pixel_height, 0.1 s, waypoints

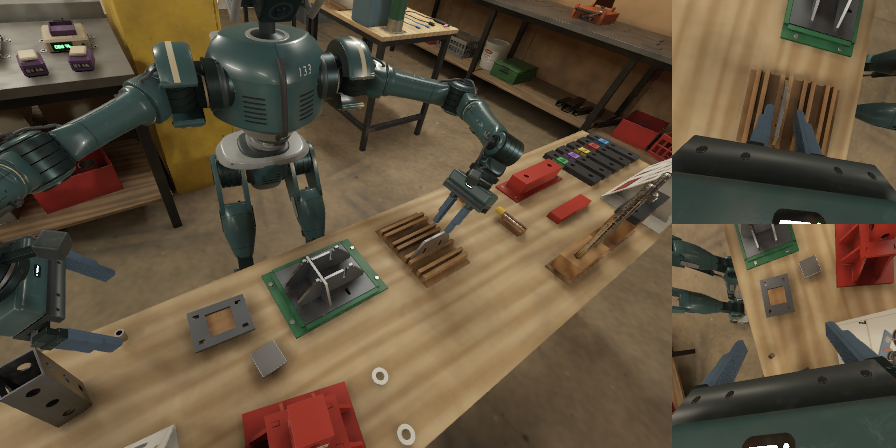R -282 440 231, 42 87 24, 48 1 -88, 110. L 320 536 546, -40 88 -27, -55 1 84, 28. Base. Camera 651, 7 72 69, 99 -10 0

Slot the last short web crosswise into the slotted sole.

R105305211500500500500 L443224110500500500500 B500500500
